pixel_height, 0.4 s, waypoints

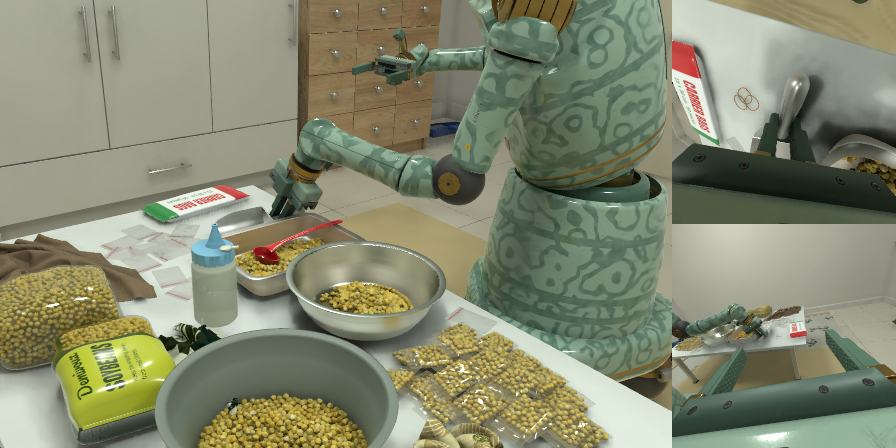R 109 316 1724, -68 7 -73, -74 -2 68, 110. L -106 536 1240, -41 90 17, 58 40 -70, 16. Camera 559, 1 40 92, 100 -3 0

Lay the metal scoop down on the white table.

L276218023500500500513
